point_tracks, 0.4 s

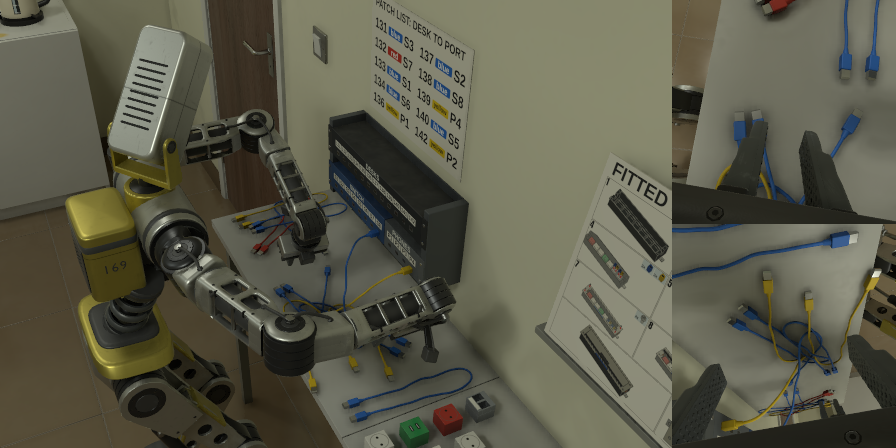R 129 220 1535, -23 42 88, -90 25 -36, 100. L -95 86 1861, -19 40 90, 94 -20 28, 28. Base. Camera 1245, 0 -82 -57
0: (417.9, 312.6, 1.429)
1: (424.1, 322.8, 1.556)
2: (372.5, 340.7, 1.513)
10: (303.5, 239.2, 1.754)
11: (305.5, 255.8, 1.868)
12: (286.9, 260.0, 1.855)
base: (0.000, 0.000, 0.000)

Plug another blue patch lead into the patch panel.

0: (417.9, 312.7, 1.429)
1: (424.1, 322.8, 1.556)
2: (372.5, 340.7, 1.513)
10: (301.7, 251.2, 1.785)
11: (302.1, 267.0, 1.903)
12: (276.1, 278.6, 1.866)
